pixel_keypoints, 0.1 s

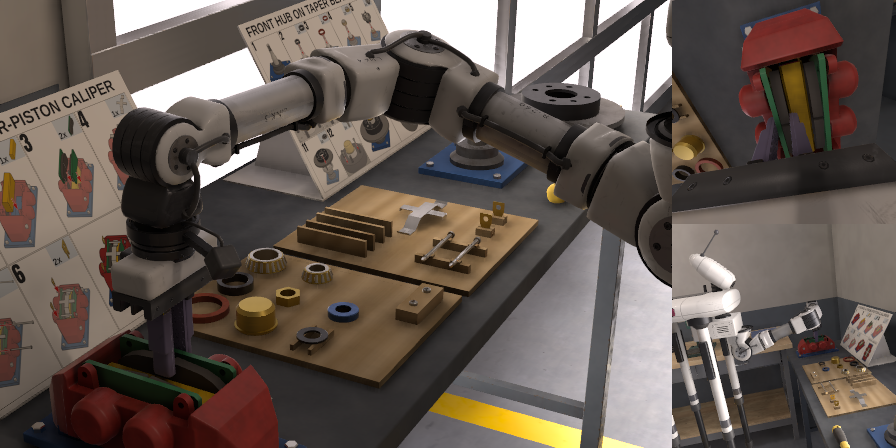R -164 134 1106, 0 92 40, -49 35 -80, 17. Base. Camera 1536, 0 -92 -40

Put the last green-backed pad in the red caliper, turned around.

R329536500352681506321715495 B500500500
